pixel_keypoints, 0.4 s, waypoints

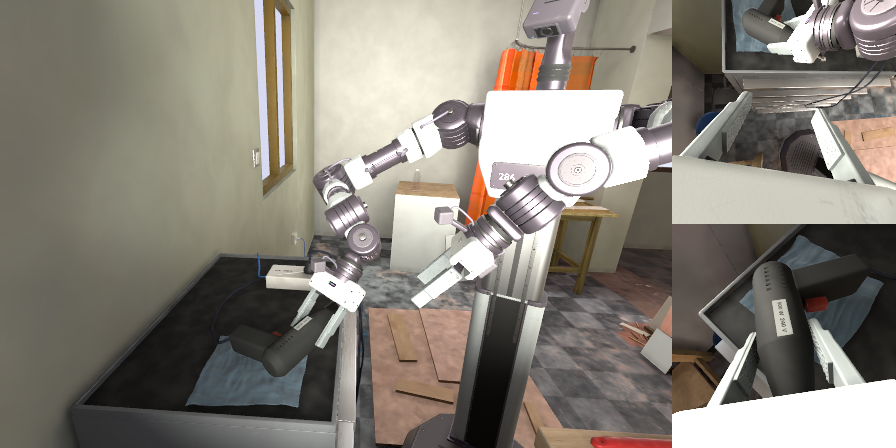R -59 227 704, -53 82 -21, -75 -35 56, 61. L 156 116 628, -62 65 44, 33 -29 90, 80. Camera 1463, 2 -95 -31

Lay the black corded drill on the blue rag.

R474608453448701449430672462 L635532505586575503581613503
